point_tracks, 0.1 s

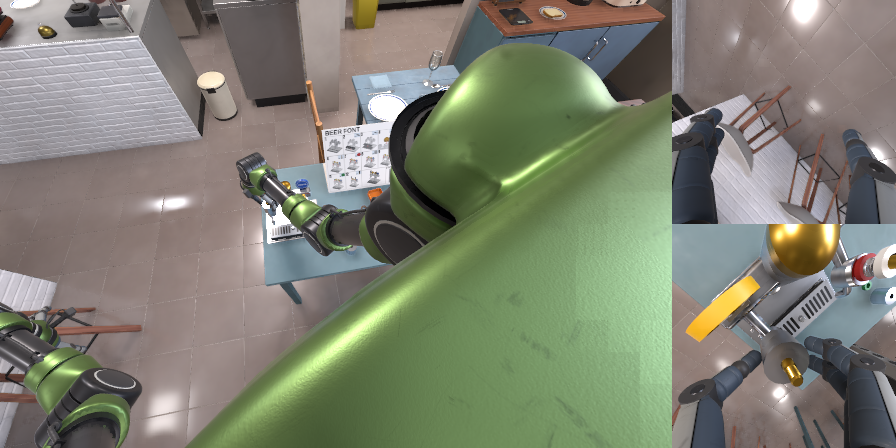R -270 -76 993, 24 53 81, 88 24 -42, 46, tips 0 -33 145, 12 30 147, -12 31 147. L -782 305 708, -44 24 86, 63 76 12, 126, tips 0 75 145, 12 -74 147, -12 -74 147. Base. Head -48 63. Camera 1816, 0 -45 -89
0: (251.8, 184.1, 0.896)
1: (261.0, 202.3, 1.007)
2: (273.8, 205.7, 0.979)
3: (0.000, -0.033, 0.145)
4: (0.012, 0.030, 0.147)
5: (-0.012, 0.031, 0.147)
10: (35.2, 336.9, 0.605)
11: (79.7, 348.3, 0.717)
12: (40.5, 311.6, 0.700)
13: (0.000, 0.075, 0.145)
14: (0.012, -0.074, 0.147)
15: (-0.012, -0.074, 0.147)
base: (0.000, 0.000, 0.000)
head: (-0.834, 1.100)

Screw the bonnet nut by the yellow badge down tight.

0: (250.3, 187.6, 0.889)
1: (259.7, 205.5, 1.001)
2: (275.1, 202.8, 0.985)
3: (0.000, -0.034, 0.145)
4: (0.012, 0.031, 0.147)
